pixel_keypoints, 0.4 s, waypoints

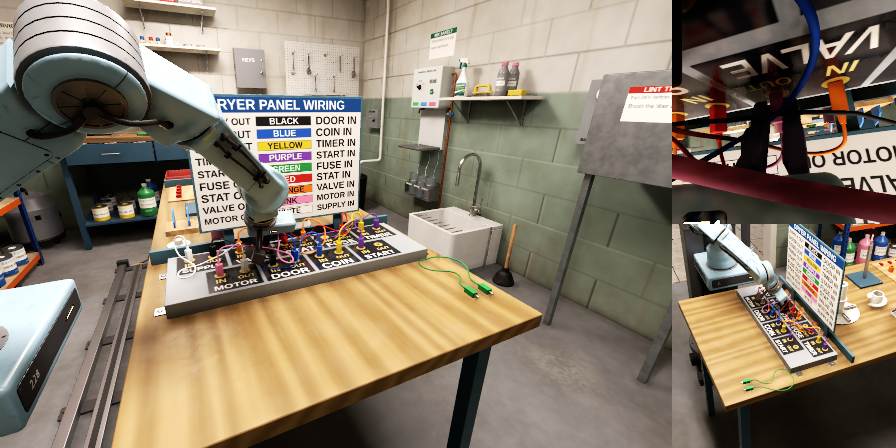R -185 43 756, -23 59 78, -92 12 -37, 13. Base. Camera 358, 1 -94 -35

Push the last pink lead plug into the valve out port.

R425478499435522506409528492 B500500500
